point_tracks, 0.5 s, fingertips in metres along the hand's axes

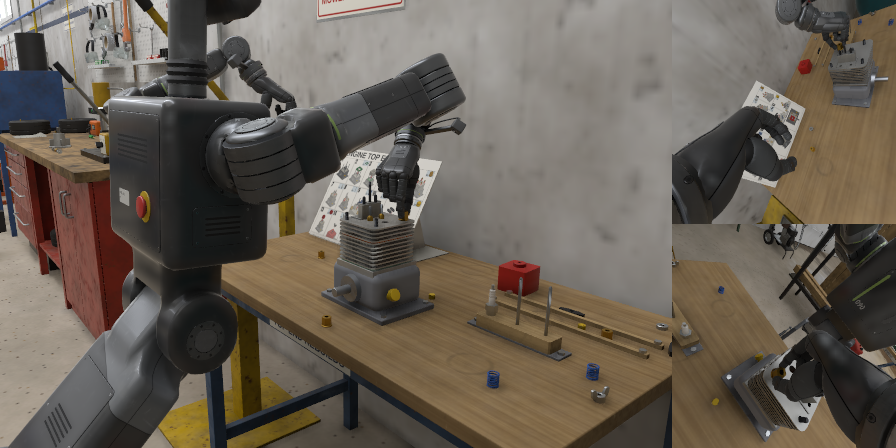R 142 -29 1187, 2 97 24, -48 22 -85, 5, tips 16 33 124, 15 61 126, 7 45 63, -10 43 56, -22 42 51. L -145 -239 1446, 1 97 24, -100 -1 8, 26, tips 15 -26 124, 24 -67 126, 7 -68 125, -10 -41 66, -21 -40 59. Base. Camera 1233, -1 -97 -24
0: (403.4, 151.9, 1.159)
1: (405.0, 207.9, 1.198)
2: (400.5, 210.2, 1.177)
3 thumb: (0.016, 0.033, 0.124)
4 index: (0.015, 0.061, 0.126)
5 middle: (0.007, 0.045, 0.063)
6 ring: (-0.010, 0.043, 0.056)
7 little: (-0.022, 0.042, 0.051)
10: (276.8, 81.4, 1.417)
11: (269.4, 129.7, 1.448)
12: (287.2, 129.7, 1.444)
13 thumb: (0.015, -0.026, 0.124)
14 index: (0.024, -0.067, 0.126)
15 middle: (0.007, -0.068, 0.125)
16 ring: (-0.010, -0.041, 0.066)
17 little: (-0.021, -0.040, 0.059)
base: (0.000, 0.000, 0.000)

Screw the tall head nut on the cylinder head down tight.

0: (404.3, 151.6, 1.159)
1: (404.8, 207.5, 1.199)
2: (401.3, 209.9, 1.177)
3 thumb: (0.016, 0.033, 0.125)
4 index: (0.015, 0.063, 0.126)
5 middle: (0.007, 0.044, 0.064)
6 ring: (-0.010, 0.043, 0.057)
7 little: (-0.022, 0.042, 0.052)
10: (276.8, 81.4, 1.418)
11: (269.3, 129.8, 1.448)
12: (287.3, 129.8, 1.444)
